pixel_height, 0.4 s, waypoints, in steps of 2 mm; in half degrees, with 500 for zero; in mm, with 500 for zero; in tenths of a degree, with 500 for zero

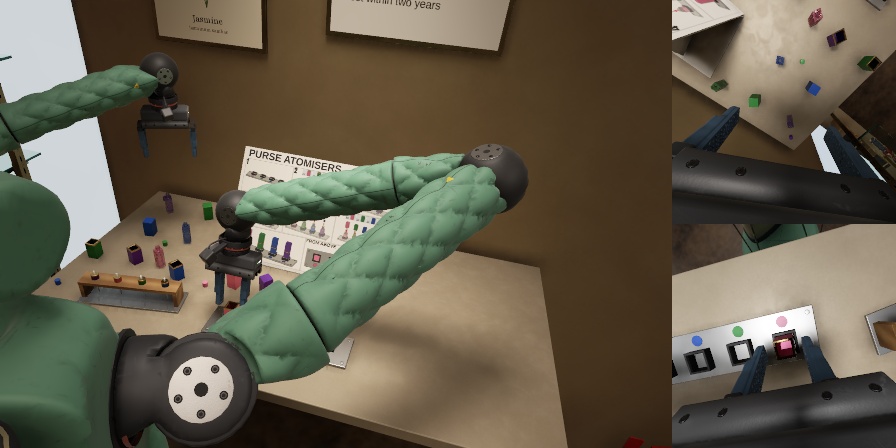R -186 722 777, -7 96 -25, -96 0 26, 45. L -403 544 1144, 0 100 0, -99 0 -16, 110. Base. Camera 1638, 3 54 84, 100 -6 0

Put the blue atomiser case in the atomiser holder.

R213270485501515499500 L169151547 B500500500
